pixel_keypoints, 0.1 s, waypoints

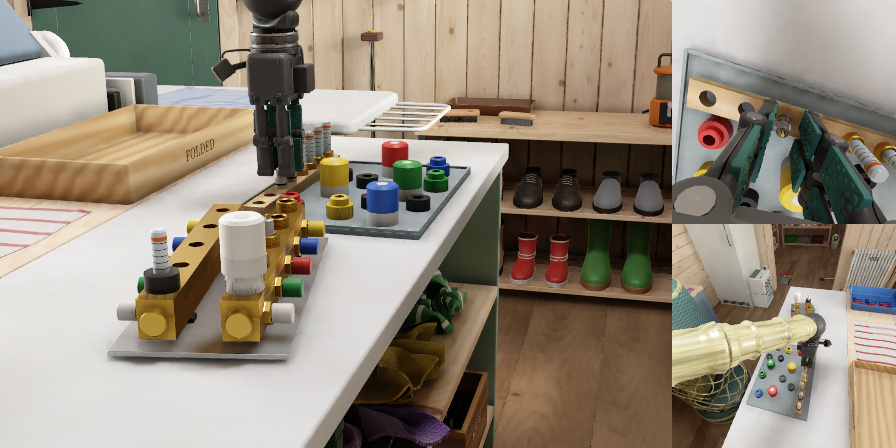R -76 -87 1312, 3 96 28, 29 -28 92, 24. Camera 350, -2 -96 -28

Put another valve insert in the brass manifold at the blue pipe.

R441278501438415501449404501
